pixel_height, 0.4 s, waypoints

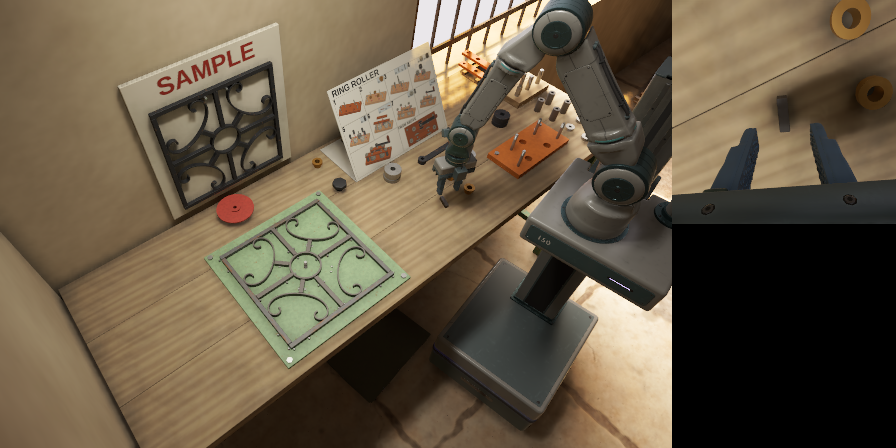R 339 1066 966, 0 100 0, 95 0 31, 44. Base. Camera 1134, 0 79 61, 100 0 0

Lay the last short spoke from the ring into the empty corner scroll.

R446193045500499500483 B500500500
